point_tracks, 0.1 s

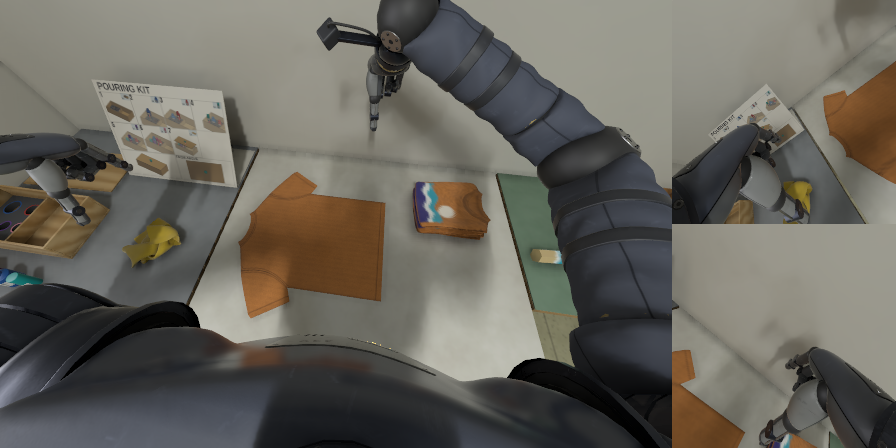R 84 -259 502, 2 48 88, 6 -88 48, 64, tips 15 -7 124, 16 100 126, 6 43 73, -10 40 65, -21 39 59. L -402 -59 391, 0 50 87, -15 86 -49, 72, tips 15 12 123, 16 -105 124, 6 -43 74, -10 -40 66, -21 -39 60. Base. Head 8 60. Camera 639, 0 -50 -87
0: (380.6, 44.2, 0.397)
1: (372.8, 119.7, 0.482)
2: (371.9, 96.1, 0.522)
3: (0.015, -0.007, 0.124)
4: (0.016, 0.100, 0.126)
5: (0.006, 0.043, 0.073)
6: (-0.010, 0.040, 0.065)
7: (-0.021, 0.039, 0.059)
10: (20.9, 130.0, 0.287)
11: (86.1, 210.9, 0.368)
12: (120.8, 169.7, 0.413)
13: (0.015, 0.012, 0.123)
14: (0.016, -0.105, 0.124)
15: (0.006, -0.043, 0.074)
16: (-0.010, -0.040, 0.066)
17: (-0.021, -0.039, 0.060)
base: (0.000, 0.000, 0.000)
head: (0.141, 1.049)

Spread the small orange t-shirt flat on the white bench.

0: (381.3, 65.3, 0.412)
1: (376.4, 135.1, 0.497)
2: (372.4, 109.2, 0.538)
3: (0.015, -0.009, 0.124)
4: (0.016, 0.102, 0.125)
5: (0.006, 0.044, 0.074)
6: (-0.010, 0.040, 0.066)
7: (-0.021, 0.040, 0.060)
10: (47.2, 146.0, 0.307)
11: (102.9, 218.3, 0.390)
12: (134.7, 179.0, 0.434)
13: (0.015, 0.010, 0.124)
14: (0.016, -0.104, 0.124)
16: (-0.010, -0.041, 0.066)
head: (0.143, 1.047)
